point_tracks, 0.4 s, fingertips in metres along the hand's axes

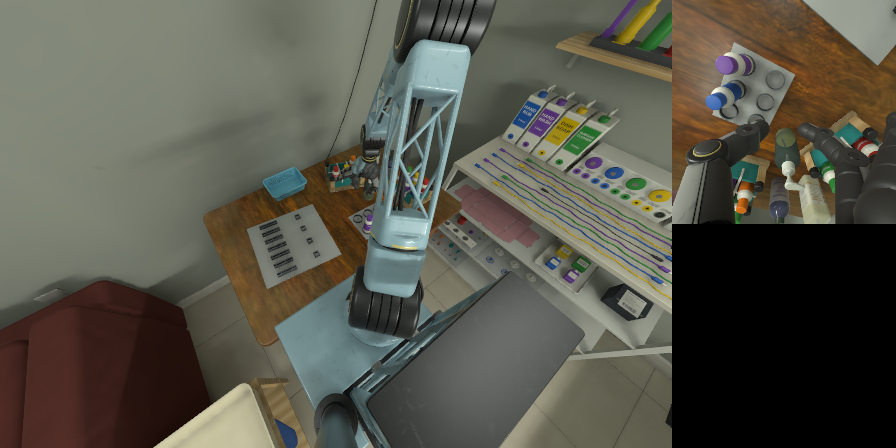R 123 -163 1034, -4 55 84, -83 -48 28, 38, tips 0 -31 176, 30 125 157, 0 29 178, -30 125 157. Camera 948, 0 -57 -82
0: (365.5, 168.2, 0.934)
1: (367.1, 190.5, 1.026)
2: (356.3, 185.1, 1.042)
3 thumb: (0.000, -0.031, 0.176)
4 index: (0.030, 0.125, 0.157)
5 middle: (0.000, 0.029, 0.178)
6 ring: (-0.030, 0.125, 0.157)

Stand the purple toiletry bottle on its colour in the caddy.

0: (373.3, 185.6, 0.897)
1: (374.2, 207.3, 0.988)
2: (363.0, 201.3, 1.005)
3 thumb: (0.000, -0.032, 0.176)
